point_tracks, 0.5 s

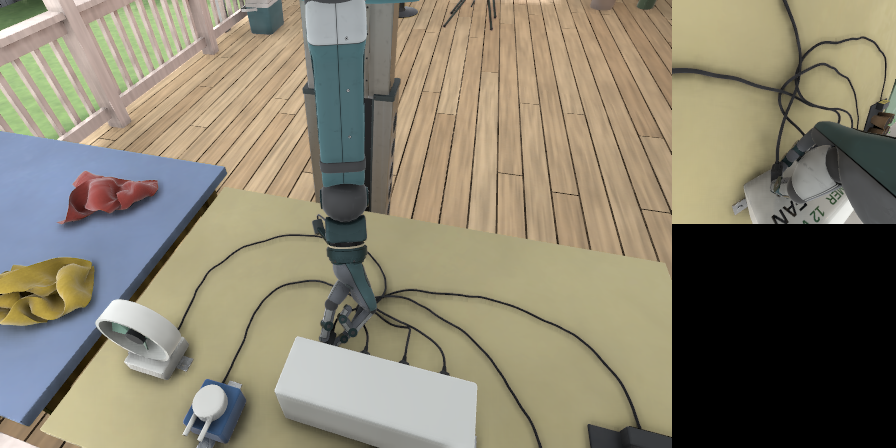R -10 190 646, -54 84 0, 81 53 25, 0, tips 12 39 124, 17 62 126, 6 45 63. Camera 646, -5 -70 -72
0: (367.4, 275.6, 0.647)
1: (324.2, 332.5, 0.644)
2: (333.8, 337.8, 0.649)
3: (0.012, 0.039, 0.124)
4: (0.017, 0.062, 0.126)
5: (0.006, 0.045, 0.063)

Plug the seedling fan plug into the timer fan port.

0: (365.4, 280.8, 0.643)
1: (321.6, 338.9, 0.632)
2: (331.7, 344.8, 0.637)
3: (0.017, 0.058, 0.117)
4: (0.019, 0.044, 0.119)
5: (0.006, 0.044, 0.062)
